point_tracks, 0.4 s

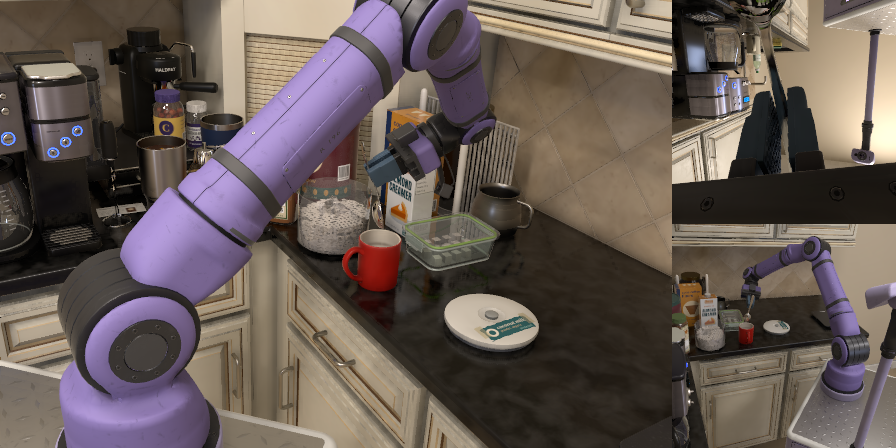R 69 -89 1159, -86 51 2, 30 54 -79, 10. Camera 641, 4 -90 -42
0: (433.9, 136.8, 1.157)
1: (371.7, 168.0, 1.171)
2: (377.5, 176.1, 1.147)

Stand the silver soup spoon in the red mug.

0: (433.1, 153.3, 1.172)
1: (372.6, 185.2, 1.182)
2: (376.5, 190.9, 1.167)
